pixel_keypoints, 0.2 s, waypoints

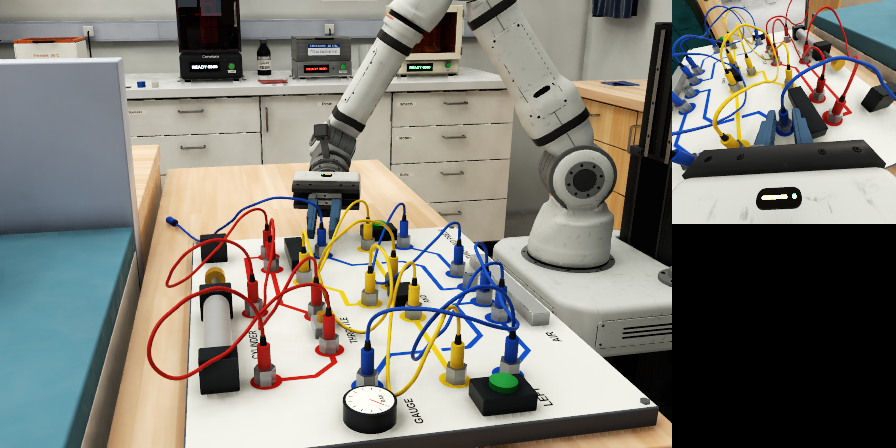R -22 9 1067, -7 68 -73, -100 -2 8, 22. Base. Camera 402, 0 -95 -31

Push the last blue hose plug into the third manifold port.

R491418504499490506473490506 B500500500
